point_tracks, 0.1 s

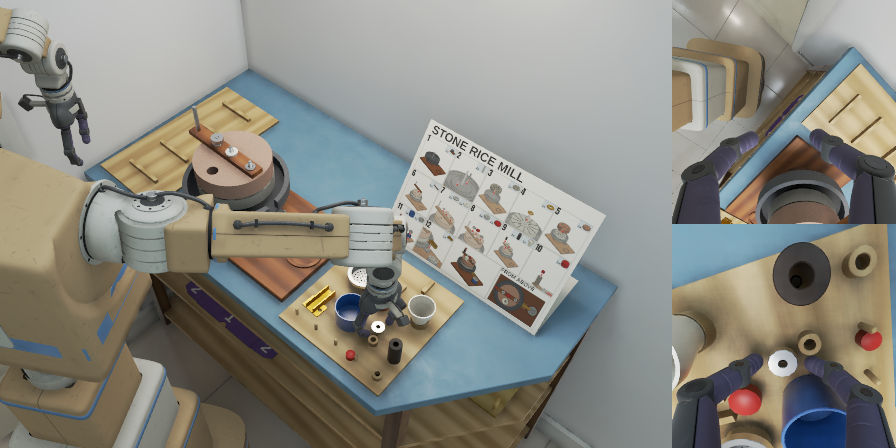R 88 216 1392, 0 64 76, -87 37 -32, 40, tips 0 -29 145, 0 28 146. L -544 -161 1411, 1 64 77, -2 -77 64, 50, tips 0 34 146, 0 -33 147. Base. Camera 1229, 0 -64 -77
0: (379.8, 293.2, 1.300)
1: (388.8, 319.2, 1.401)
2: (364.5, 331.2, 1.382)
3: (0.000, -0.029, 0.145)
4: (0.000, 0.028, 0.146)
10: (62.8, 104.3, 1.319)
11: (84.7, 136.6, 1.434)
12: (77.1, 159.5, 1.389)
13: (0.000, 0.034, 0.146)
14: (0.000, -0.033, 0.147)
base: (0.000, 0.000, 0.000)

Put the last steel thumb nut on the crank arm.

0: (379.9, 293.2, 1.299)
1: (387.5, 319.8, 1.400)
2: (366.0, 330.5, 1.383)
3: (0.000, -0.024, 0.145)
4: (0.000, 0.023, 0.146)
10: (62.9, 104.3, 1.319)
11: (84.7, 136.7, 1.434)
12: (77.2, 159.4, 1.389)
